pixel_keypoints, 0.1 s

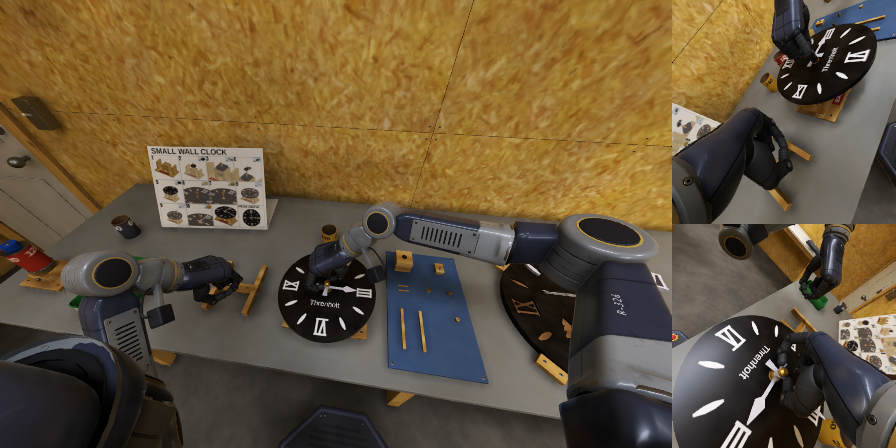R -25 152 569, -2 71 70, -100 3 -6, 3, tips 8 34 106, 28 59 107, 7 45 69, -10 42 62, -22 41 55. L -256 168 527, 0 71 70, -68 52 -52, 0, tips 17 -40 106, 19 -51 108, 7 -44 68, -10 -41 60, -22 -40 55. Base. Camera 634, 0 -71 -70

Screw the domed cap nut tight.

R489544500493587500486588501t505509498i495491497m500500499r500500500l500500500 L371561500386611496396599503t501498500i500503499m500500500r500500500l501500499 B500500500
